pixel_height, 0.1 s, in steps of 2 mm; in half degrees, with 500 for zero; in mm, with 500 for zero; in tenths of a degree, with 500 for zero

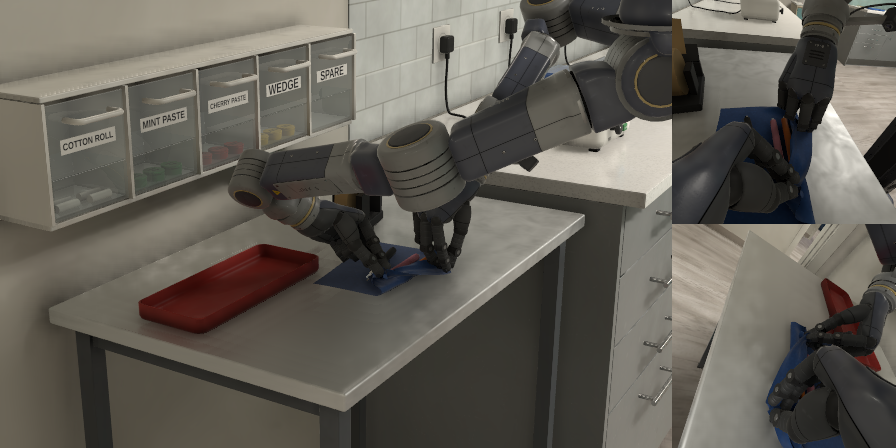R 169 568 1533, 0 100 0, -82 0 -58, 0, tips 14 36 125, 24 51 125, 7 49 126, -10 40 66, -21 39 60. L 62 552 1473, 60 74 -31, -41 -4 -91, 0, tips 14 -38 126, 23 -48 125, 8 -49 126, -10 -43 56, -22 -42 51. Base. Camera 1443, 0 31 95, 100 1 0

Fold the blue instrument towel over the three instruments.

R443262436500500500501t501507500i500496499m500497500r500500500l500500500 L377265445500500500500t502481493i497508497m498509495r500500500l500500500 B500500500
